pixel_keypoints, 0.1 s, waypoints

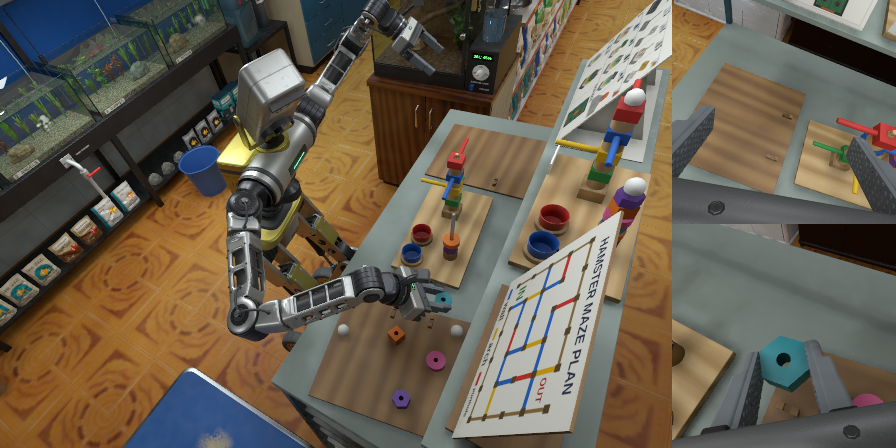R 243 174 932, 84 24 48, 17 73 -67, 35. L 276 -464 1140, 81 54 22, -34 75 -57, 110. Base. Camera 1010, -16 -64 -75

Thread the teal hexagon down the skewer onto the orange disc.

R567581506602579506609604513 L564212501592271501601236500 B500500500
